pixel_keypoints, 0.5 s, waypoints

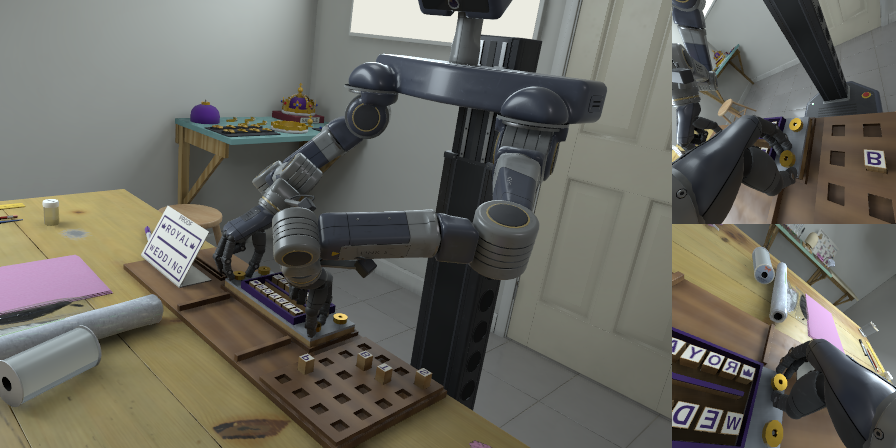R -196 98 1158, -16 95 28, -87 0 -50, 26, tips 15 28 124, 24 68 125, 6 69 125, -10 40 58, -22 40 53. L -38 173 984, -9 92 37, -21 35 -91, 26, tips 16 -27 124, 24 -68 125, 6 -69 125, -10 -41 58, -22 -40 52. Base. Camera 530, 10 -94 -32

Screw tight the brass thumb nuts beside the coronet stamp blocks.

R410487499413567506394574490t500498500i499500500m500500500r500501507l500500504 L485555502480659500476635504t499502501i500501500m500501500r500501506l501501505 B500500500
